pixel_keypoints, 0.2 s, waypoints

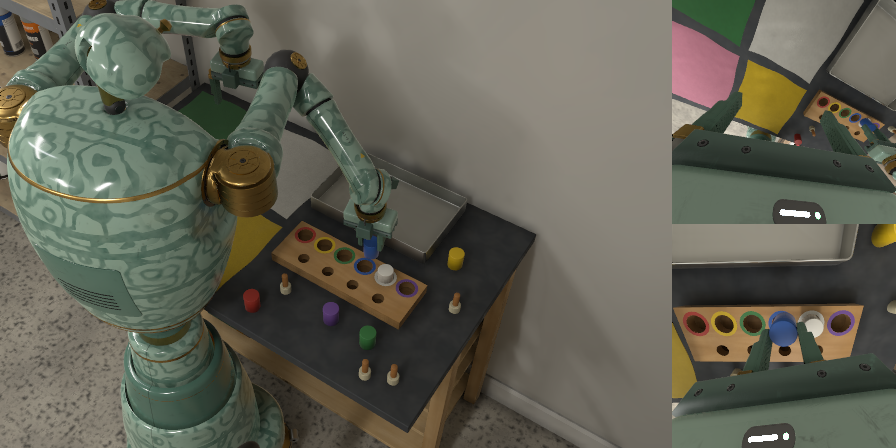R 80 42 1705, 5 57 82, 93 28 -25, 35. L -217 -277 1713, 0 67 75, 94 26 -24, 110. Base. Camera 1413, 0 -66 -75

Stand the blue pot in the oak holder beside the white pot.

R527494507519534506538543508 L400255500
